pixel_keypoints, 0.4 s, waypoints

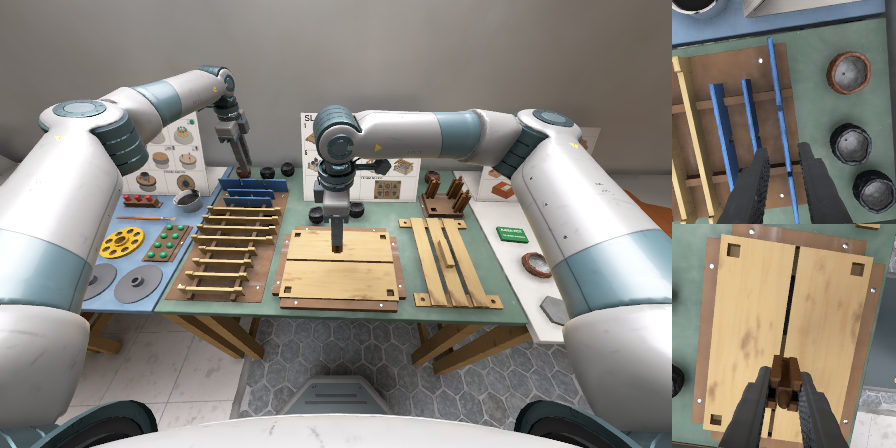R 3 27 552, 1 65 76, -3 76 -65, 27. L -316 -208 790, 0 66 75, 3 -75 66, 30. Base. Head 0 49. Camera 583, 0 -66 -75

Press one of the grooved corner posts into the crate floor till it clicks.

R441512427453554424451566455 L399362500 B500500500
